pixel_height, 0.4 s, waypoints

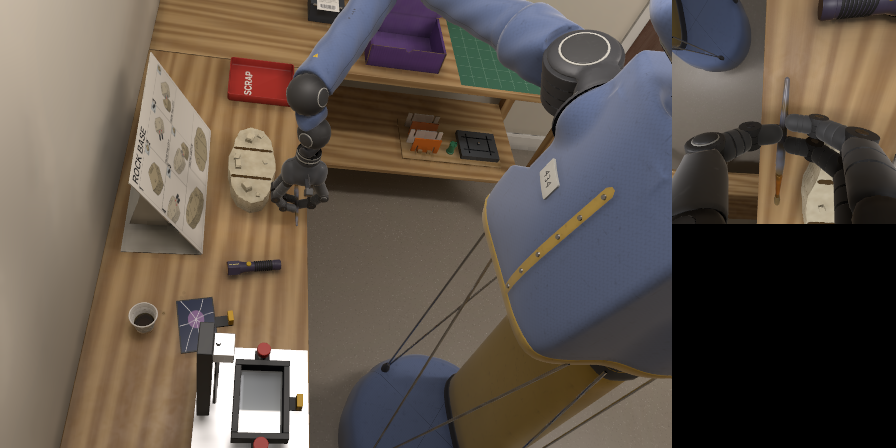R 125 1232 964, -2 100 -3, -100 -3 -7, 1, tips 0 -13 159, 15 10 160, -15 10 160. Base. Camera 1290, 15 79 59, 98 -18 0

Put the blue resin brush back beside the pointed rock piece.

R295218008505498498499t500518486i500484490m500487493 B500500501
